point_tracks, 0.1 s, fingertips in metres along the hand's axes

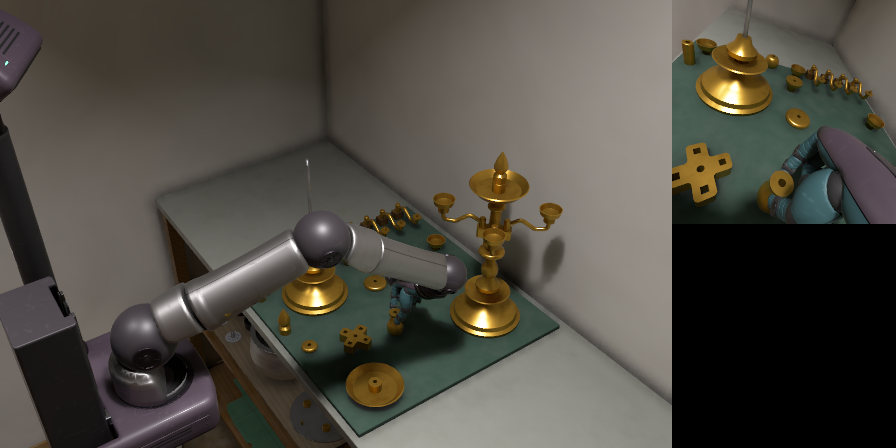R 136 205 1738, -24 82 52, -22 -57 79, 6, tips 15 31 124, 16 61 126, 7 44 66, -10 41 58, -21 40 53. Base. Camera 1258, -3 -81 -59
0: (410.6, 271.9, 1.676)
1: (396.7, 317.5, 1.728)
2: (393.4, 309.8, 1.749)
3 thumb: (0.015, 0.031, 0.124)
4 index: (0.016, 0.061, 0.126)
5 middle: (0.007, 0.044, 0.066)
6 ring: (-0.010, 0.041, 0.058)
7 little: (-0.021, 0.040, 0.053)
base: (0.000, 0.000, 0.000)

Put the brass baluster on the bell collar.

0: (410.9, 270.6, 1.674)
1: (396.5, 315.4, 1.728)
2: (394.0, 309.6, 1.744)
3 thumb: (0.017, 0.045, 0.120)
4 index: (0.018, 0.046, 0.121)
5 middle: (0.007, 0.044, 0.063)
6 ring: (-0.010, 0.041, 0.057)
7 little: (-0.021, 0.041, 0.052)
